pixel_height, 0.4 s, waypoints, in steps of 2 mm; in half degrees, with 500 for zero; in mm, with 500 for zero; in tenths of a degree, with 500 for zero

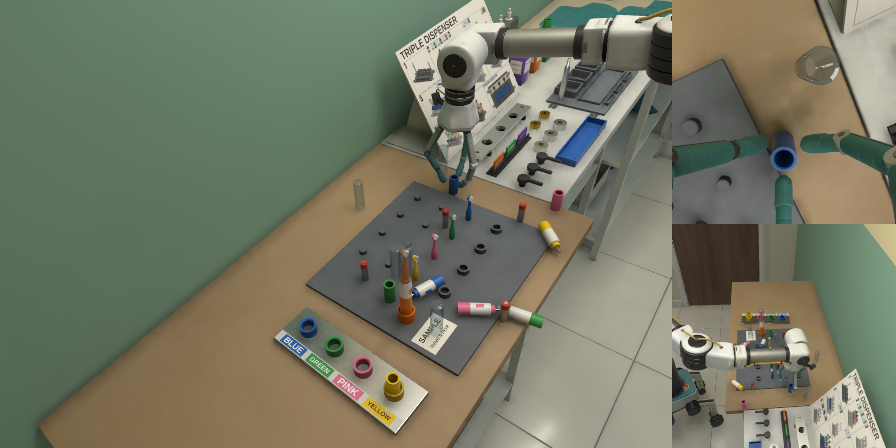R 195 716 909, 0 100 0, 100 0 -8, 33, tips 0 -23 200, 20 11 199, -20 11 199. Base. Camera 1610, -8 67 74, 99 11 0

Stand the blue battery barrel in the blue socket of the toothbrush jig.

R453178446500499500495t500504500i497498500m503498500 B500500500
